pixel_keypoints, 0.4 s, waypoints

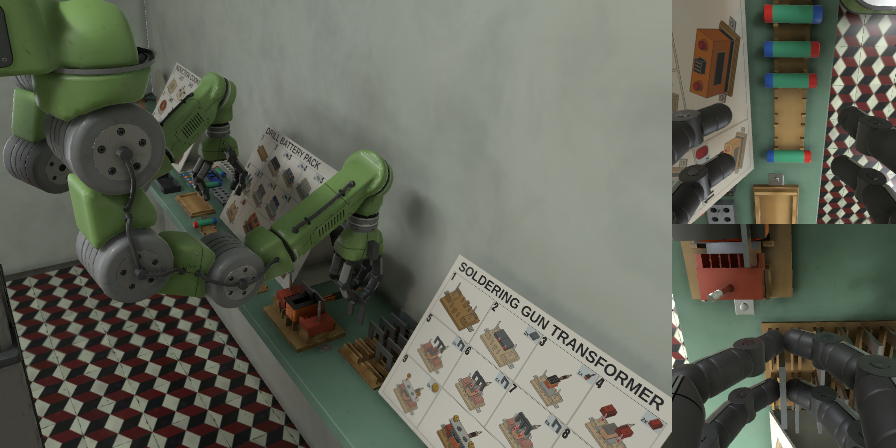R 35 136 1156, -9 89 45, 85 -17 50, 0, tips 18 -6 146, 18 7 146, -18 7 146, -18 -10 146. L -294 -85 1479, -6 88 47, -86 20 -48, 66, tips 18 41 146, 18 -41 146, -18 -41 146, -18 41 147. Base. Camera 787, 6 -88 -47

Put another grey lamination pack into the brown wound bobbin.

R487490534478570533487567532t500502499i500497499m500496498r500504498 L382382501367454499402444502t500500500i500499500m500500500r500500500 B500500500
